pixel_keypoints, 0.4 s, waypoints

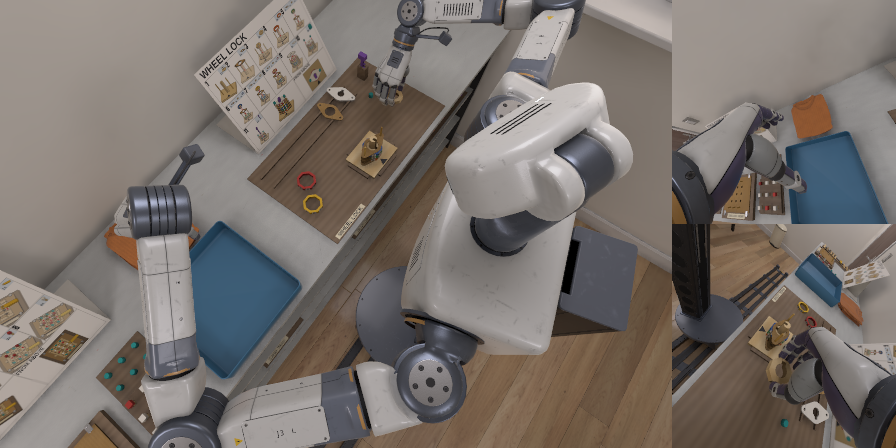R 174 -378 1077, 11 34 93, -54 81 -23, 39, tips 15 18 125, 21 73 125, 4 73 126, -13 66 122, -27 69 109. L -318 0 688, 3 34 94, 93 34 -15, 96, tips 15 12 123, 21 -106 124, 4 -106 125, -13 -107 122, -28 -104 102. Base. Camera 1880, -3 -33 -94

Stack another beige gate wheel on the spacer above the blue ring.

R548296475543328479548347479t500508499i500495499m500497499r500500500l500501500 L295460501 B500500500
